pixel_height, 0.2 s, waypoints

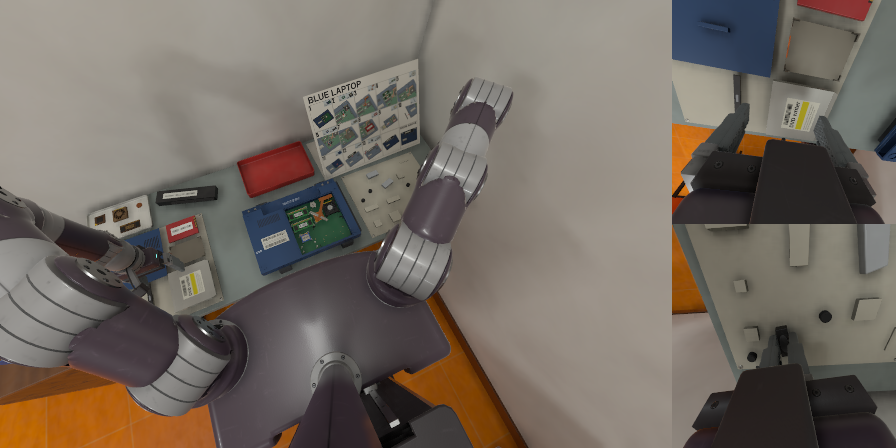R 322 845 504, 0 100 0, -51 0 86, 15. L -499 761 181, 1 100 0, 92 -1 40, 94. Base. Camera 863, 0 91 40, 100 0 0

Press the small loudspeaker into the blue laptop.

R423190017500500500493 L161272101 B500500500
